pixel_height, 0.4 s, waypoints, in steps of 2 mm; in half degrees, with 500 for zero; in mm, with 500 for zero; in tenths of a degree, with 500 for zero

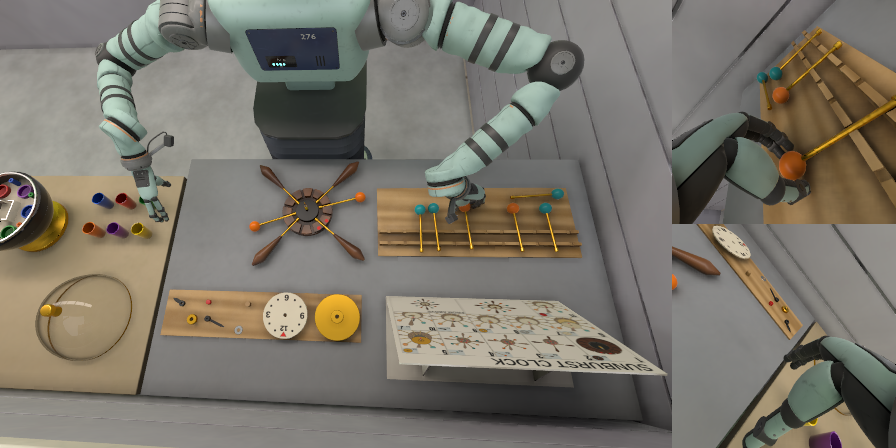R -494 778 371, -1 100 0, 7 0 -100, 81, tips 13 -10 103, 18 89 104, 3 90 105. L 298 853 370, 0 100 0, -97 0 -25, 36, tips 13 -15 104, 20 -63 106, 5 -63 105. Base. Camera 1619, -6 93 36, 100 6 0

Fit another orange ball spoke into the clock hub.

R165200420500501499500 L464205383501500500472t500490500i500509500m500510500 B500500500
